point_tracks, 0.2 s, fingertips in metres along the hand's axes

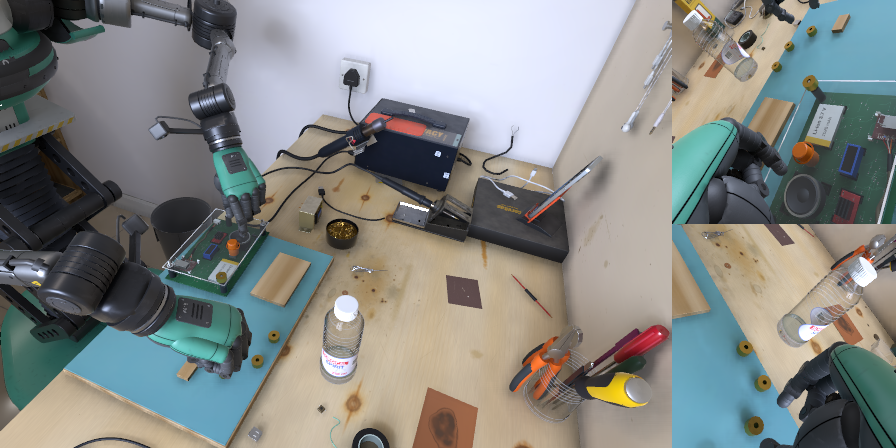R -158 182 534, -8 76 64, 98 -4 17, 17, tips 15 24 124, 16 69 125, 6 43 74, -10 40 66, -22 39 59. L -191 -5 753, -8 77 64, -54 -57 62, 32, tips 15 -15 125, 15 -79 125, 6 -43 74, -10 -40 66, -22 -39 60. Base. Camera 558, 7 -77 -64
0: (207.3, 300.2, 0.457)
1: (204.7, 358.1, 0.530)
2: (232.8, 355.2, 0.537)
3 thumb: (0.015, 0.024, 0.124)
4 index: (0.016, 0.069, 0.125)
5 middle: (0.006, 0.043, 0.074)
6 ring: (-0.010, 0.040, 0.066)
7 little: (-0.022, 0.039, 0.059)
10: (229.4, 166.8, 0.677)
11: (230.2, 213.1, 0.769)
12: (240.6, 228.2, 0.737)
13 thumb: (0.015, -0.015, 0.125)
14 index: (0.015, -0.079, 0.125)
15 middle: (0.006, -0.043, 0.074)
16 ring: (-0.010, -0.040, 0.066)
17 little: (-0.022, -0.039, 0.060)
base: (0.000, 0.000, 0.000)

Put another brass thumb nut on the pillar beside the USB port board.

0: (207.6, 306.5, 0.462)
1: (205.1, 363.3, 0.535)
2: (233.1, 360.4, 0.541)
3 thumb: (0.015, 0.025, 0.124)
4 index: (0.015, 0.069, 0.125)
7 little: (-0.021, 0.039, 0.060)
10: (229.4, 166.6, 0.677)
11: (230.2, 212.9, 0.769)
12: (240.6, 228.1, 0.737)
14 index: (0.015, -0.079, 0.126)
17 little: (-0.021, -0.039, 0.060)
